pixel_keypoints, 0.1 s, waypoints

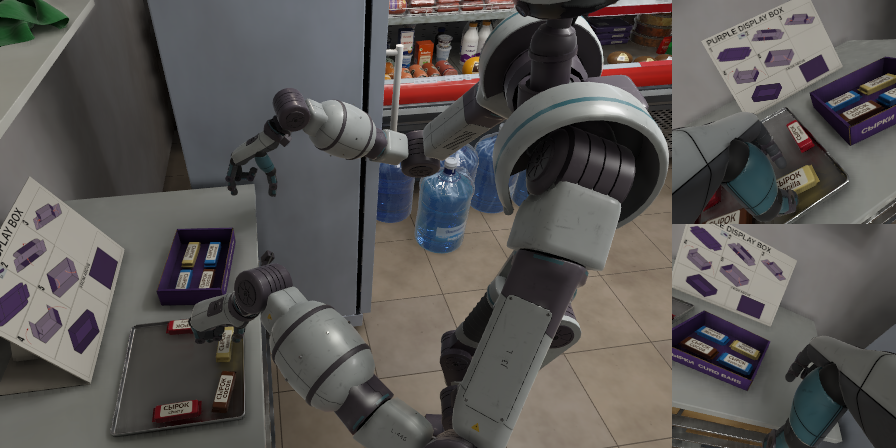R -226 -93 1366, 1 83 56, -100 -3 6, 56, tips 22 6 153, 21 110 155, 9 54 93. L -251 248 1108, 0 65 76, 100 -3 3, 21, tips 21 -29 153, 22 -87 155, 9 -54 93. Base. Camera 948, -1 -76 -65

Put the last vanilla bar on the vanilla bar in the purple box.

R412388499429448499405447499t500500500i500501500m500500500 L374629504391670503376670503t500500500i499500500m500500500 B499500500
